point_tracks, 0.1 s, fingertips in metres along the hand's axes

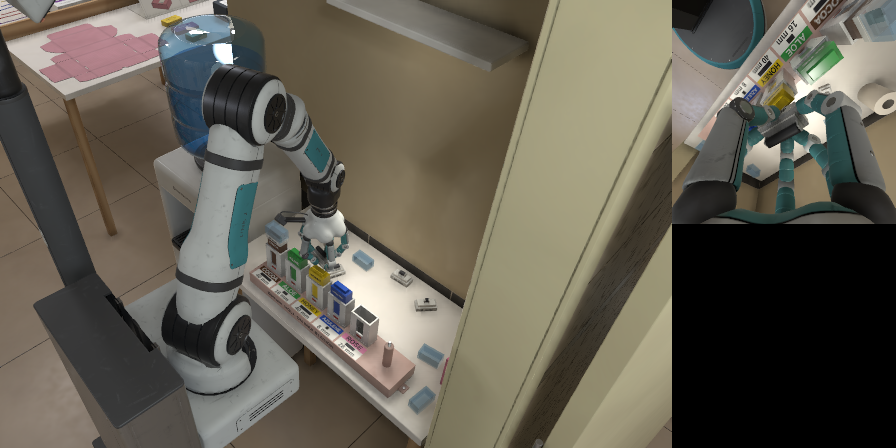R -31 78 1382, -3 73 68, 81 -39 45, 23, tips 0 -22 145, 32 -10 145, 7 17 144, -7 17 144, -32 -10 145. Base. Camera 1185, 3 -74 -68
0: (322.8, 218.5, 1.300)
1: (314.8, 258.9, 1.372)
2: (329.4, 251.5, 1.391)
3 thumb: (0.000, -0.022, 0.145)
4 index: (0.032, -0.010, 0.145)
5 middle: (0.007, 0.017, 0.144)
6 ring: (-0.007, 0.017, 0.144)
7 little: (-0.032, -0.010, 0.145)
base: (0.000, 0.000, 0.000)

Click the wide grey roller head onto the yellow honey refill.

0: (319.5, 222.3, 1.300)
1: (314.6, 261.9, 1.374)
2: (323.0, 256.2, 1.389)
3 thumb: (0.000, 0.011, 0.120)
4 index: (-0.013, 0.004, 0.111)
5 middle: (0.003, -0.021, 0.118)
6 ring: (-0.003, -0.021, 0.118)
7 little: (0.013, 0.003, 0.111)
